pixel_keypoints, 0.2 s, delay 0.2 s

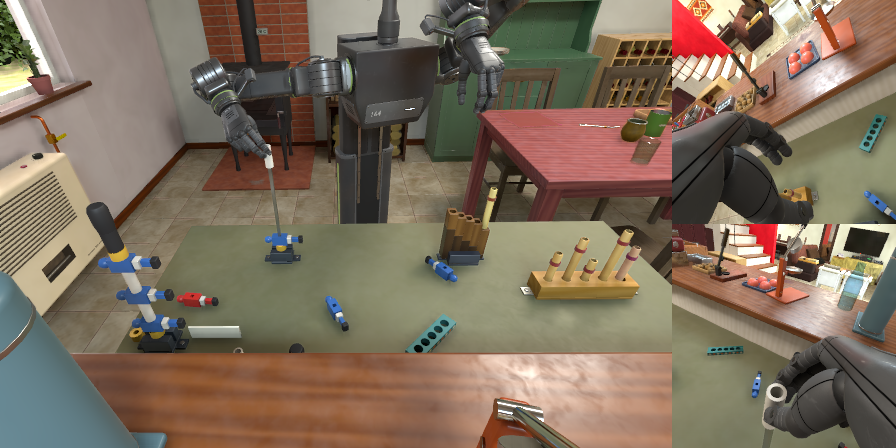R -161 -168 799, 55 65 52, 15 54 -83, 11, tips 13 28 105, 19 52 105, 6 51 105, -8 35 47, -18 35 42. L 269 -240 701, 3 82 58, -32 -54 78, 45, tips 13 -11 104, 20 -68 105, 5 -68 105, -8 -34 56, -18 -33 50. Base. Camera 643, -3 -82 -58

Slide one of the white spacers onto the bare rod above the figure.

R398370550433425540433431553t501512497i500494498m499495498r500499501l500500500 L646218500622312503644327497t500500500i500500500m500500500r500500500l500500500
